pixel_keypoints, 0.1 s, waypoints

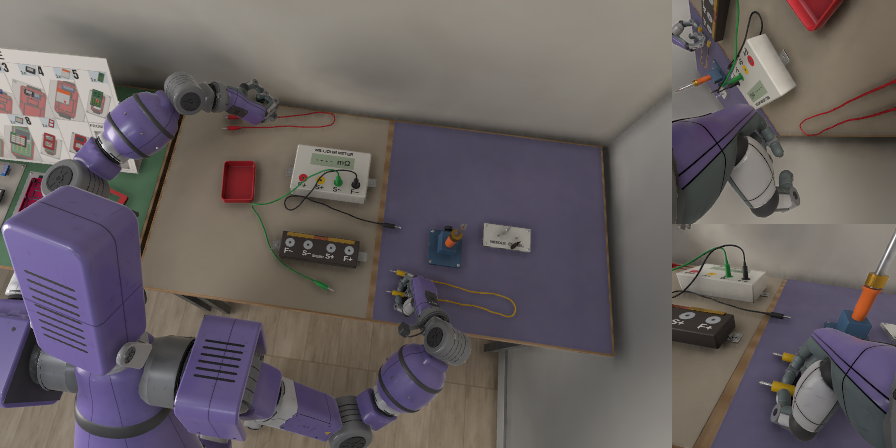R 148 167 1078, -44 17 88, 27 -91 31, 0, tips 18 35 106, 19 56 107, 7 44 70, -10 40 62. L -161 -314 1084, 49 -64 59, -63 -73 -27, 10, tips 18 -29 107, 18 -65 108, 7 -43 74, -10 -40 66. Base. Camera 1068, 1 -33 -94

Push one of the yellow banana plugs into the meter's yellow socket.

R594598474560606477563594477t500503499i501494498m500500495r500501496 L402343499429297500437312500t500501500i500500500m500500500r500500500 B500500500
